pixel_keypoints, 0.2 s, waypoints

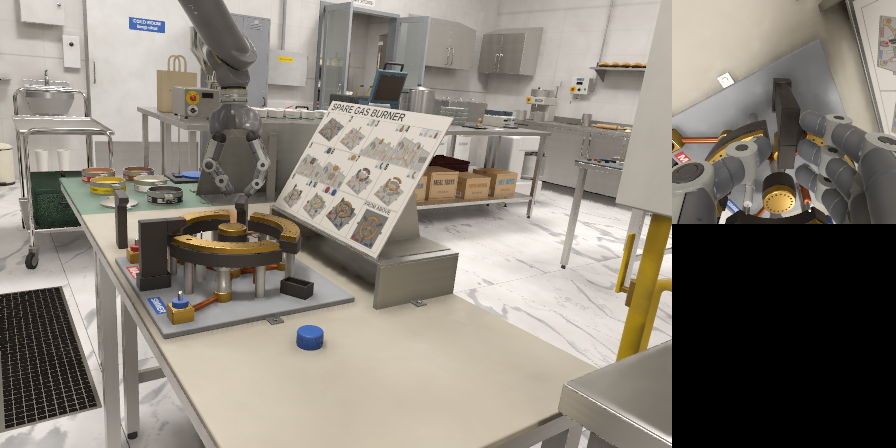R -211 -83 1136, 3 98 17, 100 -4 5, 25, tips 0 -25 175, 30 24 178, 0 24 178, -30 24 178. Base. Camera 405, 8 -96 -27

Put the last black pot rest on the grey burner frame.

R384339496375423495399422496t500495500i500504500m500504500r500504500 B500500500
